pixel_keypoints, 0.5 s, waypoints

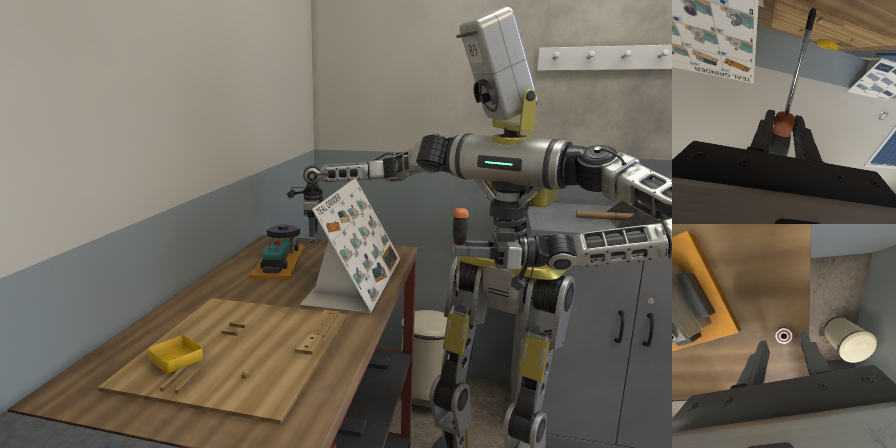R -81 27 1919, 1 96 27, 14 -27 95, 44. L 270 53 1163, -99 -3 16, -16 27 -95, 26. Base. Camera 584, -1 -96 -27

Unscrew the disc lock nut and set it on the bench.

R469425474465478476475473473 L678538501621537511621533490 B500500500
